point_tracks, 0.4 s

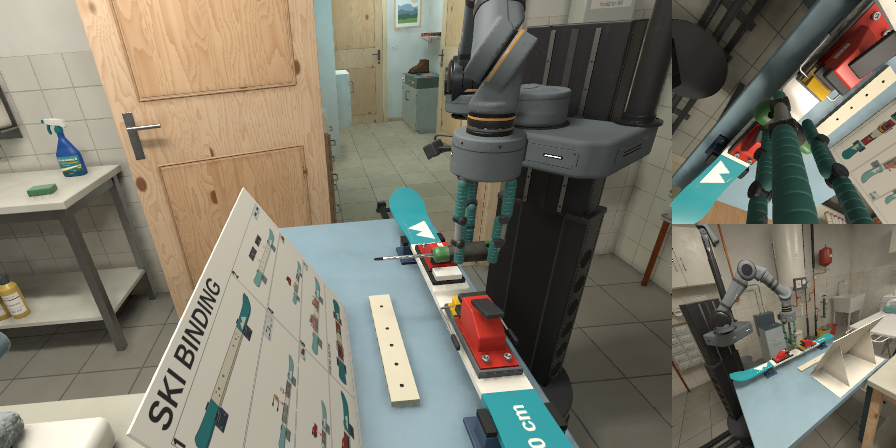R 230 43 630, 5 89 45, -3 46 -89, 47. Base. Camera 471, -7 -89 -45
0: (481.3, 181.6, 0.575)
1: (466.6, 239.0, 0.659)
2: (478.4, 259.6, 0.600)
base: (0.000, 0.000, 0.000)

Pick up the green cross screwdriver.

0: (490.4, 209.3, 0.589)
1: (476.0, 264.2, 0.667)
2: (488.7, 282.0, 0.619)
